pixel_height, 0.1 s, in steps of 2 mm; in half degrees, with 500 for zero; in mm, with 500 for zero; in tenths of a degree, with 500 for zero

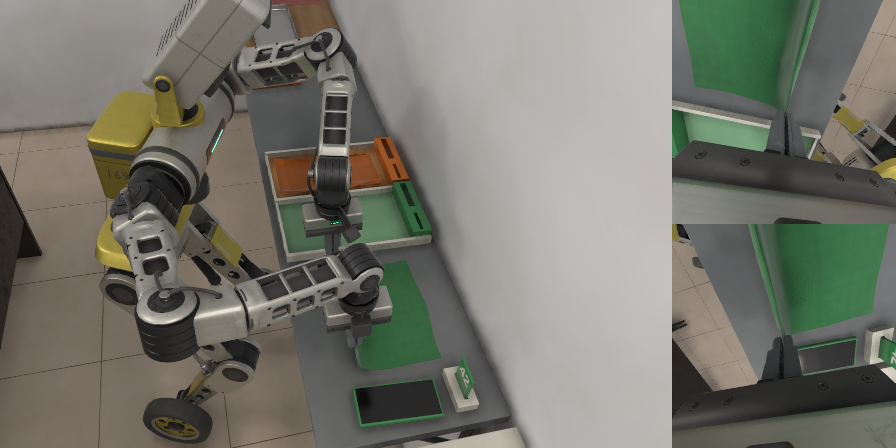R 87 909 564, 5 100 1, 98 -5 20, 2. L 44 909 774, 5 100 1, -98 5 -20, 2. Base. Camera 1845, 4 73 68, 100 -6 0

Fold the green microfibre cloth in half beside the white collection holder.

R375331476500500500498 L349242475500500500498 B500500500
